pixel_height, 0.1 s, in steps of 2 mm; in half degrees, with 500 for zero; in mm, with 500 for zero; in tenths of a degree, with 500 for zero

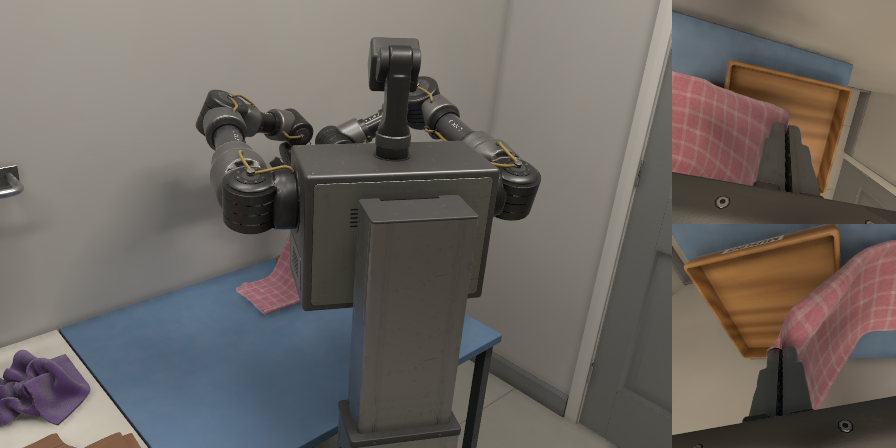R 19 752 1641, -2 90 44, -77 27 -58, 2. L -68 750 1744, 8 94 34, 75 -28 60, 2. Base. Camera 1755, 2 41 91, 100 -4 0

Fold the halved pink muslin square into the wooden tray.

R341219506506501497501 L310203507506501497501 B500500500
